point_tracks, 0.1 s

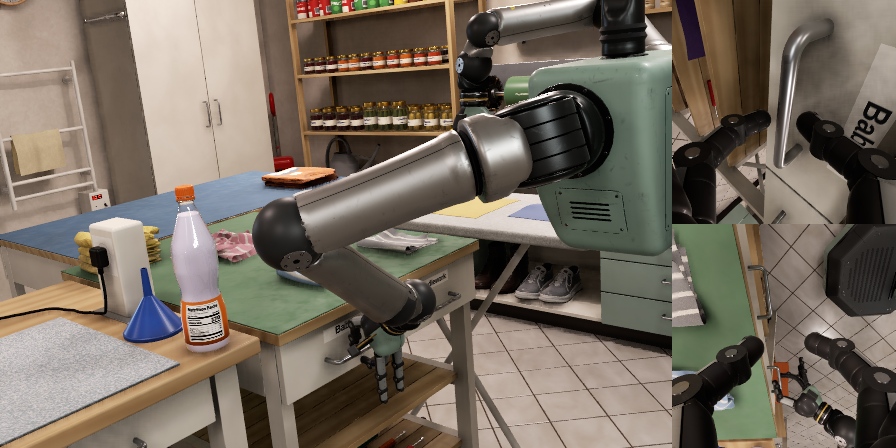R 301 -110 1584, 3 98 17, 73 10 -68, 30, tips 0 -24 145, 23 103 129, 0 23 147, -23 102 129. L 49 250 1424, -36 50 79, -55 -79 25, 19, tips 0 19 145, 23 -101 130, 0 -18 146, -23 -100 131. Base. Camera 1347, -10 -97 -24
0: (472.5, 117.5, 1.563)
1: (462.6, 172.2, 1.601)
2: (482.0, 173.4, 1.567)
3: (0.000, -0.024, 0.145)
4: (0.023, 0.103, 0.129)
5: (0.000, 0.023, 0.147)
6: (-0.023, 0.102, 0.129)
10: (385.2, 326.0, 1.330)
11: (354.3, 341.5, 1.429)
12: (365.3, 357.8, 1.419)
13: (0.000, 0.019, 0.145)
14: (0.023, -0.101, 0.130)
15: (0.000, -0.018, 0.146)
16: (-0.023, -0.100, 0.131)
base: (0.000, 0.000, 0.000)

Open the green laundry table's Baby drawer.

0: (472.5, 117.6, 1.564)
1: (462.5, 172.2, 1.602)
2: (482.1, 173.4, 1.567)
3: (0.000, -0.025, 0.145)
4: (0.023, 0.102, 0.129)
5: (0.000, 0.024, 0.147)
10: (385.2, 326.0, 1.330)
11: (355.4, 343.2, 1.428)
12: (364.1, 356.1, 1.420)
13: (0.000, 0.014, 0.145)
14: (0.023, -0.103, 0.129)
15: (0.000, -0.014, 0.146)
16: (-0.023, -0.102, 0.129)
